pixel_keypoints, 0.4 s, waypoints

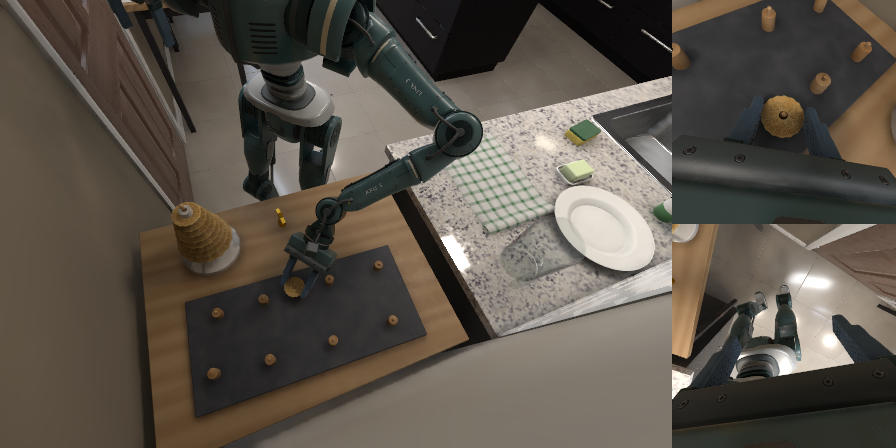R -409 -418 646, -7 48 88, -88 -45 18, 110. L -101 151 728, -43 87 23, -85 -48 20, 49. Base. Camera 758, 7 -48 -88

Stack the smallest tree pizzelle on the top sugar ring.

R279123500 L450475342410523366427554353 B500500500
